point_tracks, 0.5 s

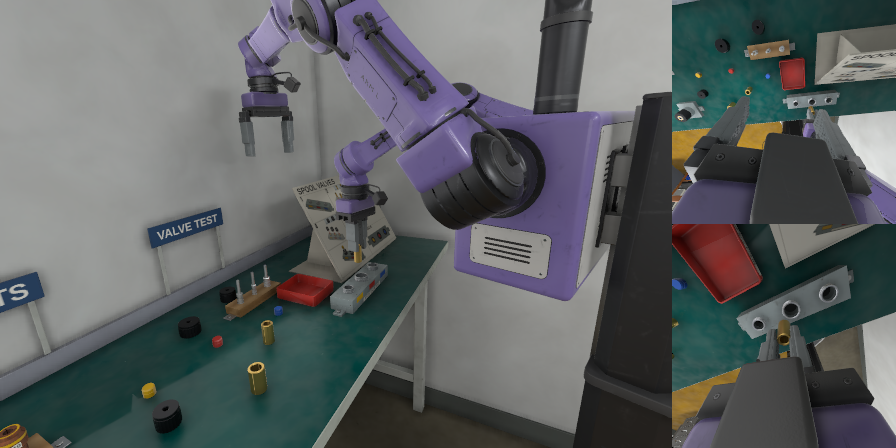R 54 53 838, 6 96 27, 68 -24 69, 19. L -154 -175 779, 5 96 27, 73 -22 65, 94. Base. Camera 419, -5 -96 -27
0: (354.4, 197.2, 0.805)
1: (351.3, 246.0, 0.824)
2: (361.2, 241.7, 0.851)
10: (263.6, 93.6, 0.746)
11: (289.0, 146.5, 0.816)
12: (247.3, 150.2, 0.742)
base: (0.000, 0.000, 0.000)

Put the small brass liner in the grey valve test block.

0: (344.1, 215.9, 0.764)
1: (342.7, 266.3, 0.785)
2: (349.5, 262.2, 0.808)
10: (263.7, 93.5, 0.746)
11: (289.1, 146.4, 0.816)
12: (247.4, 150.1, 0.742)
